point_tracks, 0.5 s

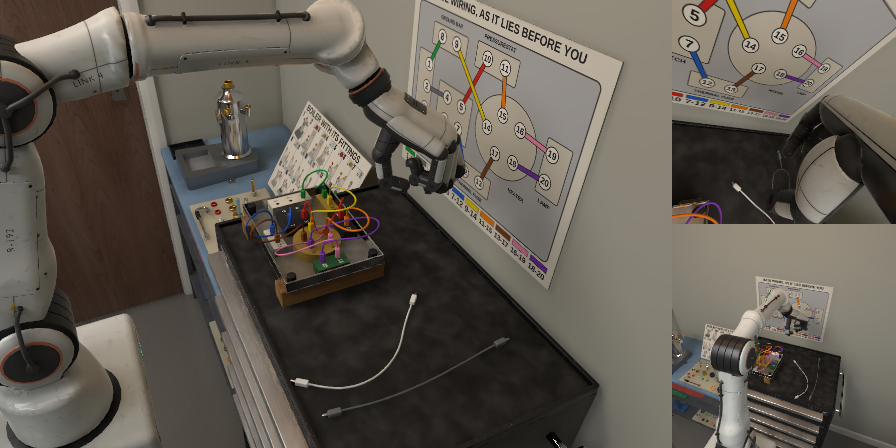R 133 -49 897, 0 82 57, 99 8 -11, 8, tips 25 45 155, 25 88 156, 9 62 105, -14 57 94, -31 56 85. Base. Camera 740, 0 -80 -60
0: (421.4, 126.2, 0.829)
1: (406.4, 192.6, 0.899)
2: (423.6, 193.8, 0.896)
3: (0.025, 0.045, 0.155)
4: (0.025, 0.088, 0.156)
5: (0.009, 0.062, 0.105)
6: (-0.014, 0.057, 0.094)
7: (-0.031, 0.056, 0.085)
base: (0.000, 0.000, 0.000)

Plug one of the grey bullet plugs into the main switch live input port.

0: (469.7, 214.1, 0.794)
1: (461.7, 261.5, 0.888)
2: (477.3, 268.6, 0.873)
3: (0.025, 0.045, 0.154)
7: (-0.030, 0.056, 0.084)
